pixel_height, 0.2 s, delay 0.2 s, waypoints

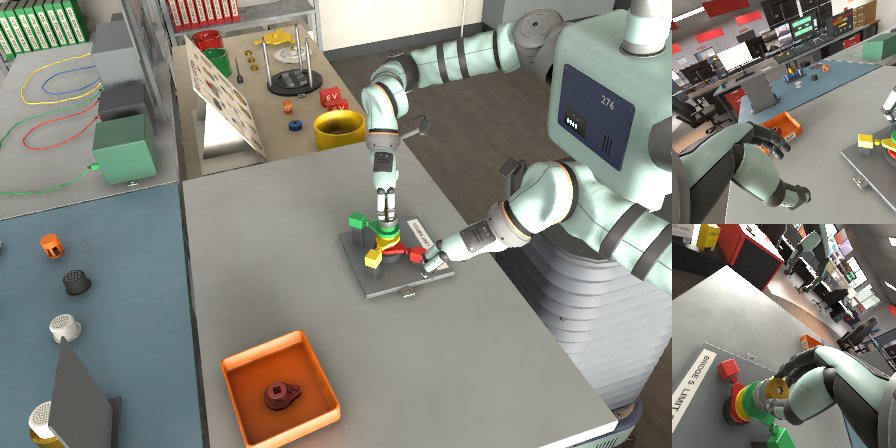R 54 627 768, 0 100 2, -17 2 -99, 22, tips 13 23 104, 21 58 105, 5 58 105. L 128 564 553, -14 92 37, 93 0 36, 48, tips 13 -8 105, 20 -70 106, 5 -70 106. Base. Camera 754, -5 65 76, 100 7 0

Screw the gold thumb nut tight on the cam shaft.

R387208127499609500486t501504499i499496499m501497499 L445262190500499500501t500500500i500500500m500501500 B500500500
